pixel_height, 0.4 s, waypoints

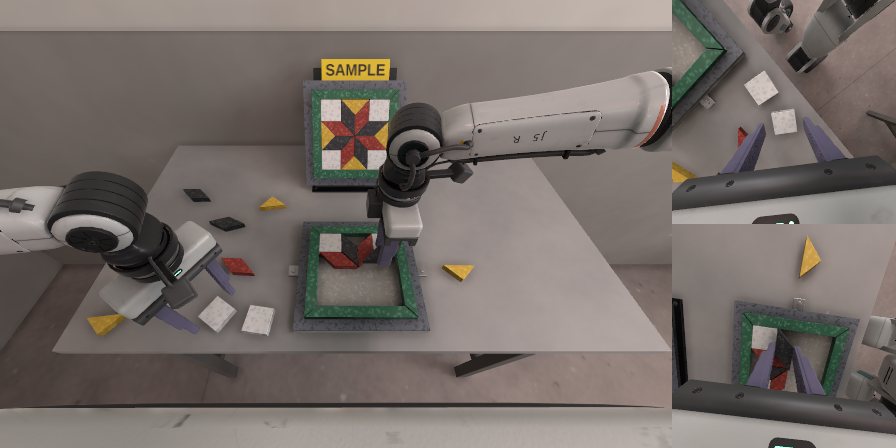R 94 438 268, 0 100 0, 0 0 -100, 32. L -222 446 159, 0 100 0, -54 0 -84, 70. Base. Head 0 53. Camera 496, 0 79 61, 100 0 0

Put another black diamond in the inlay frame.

R378251052500500500490 L212308033 E500500
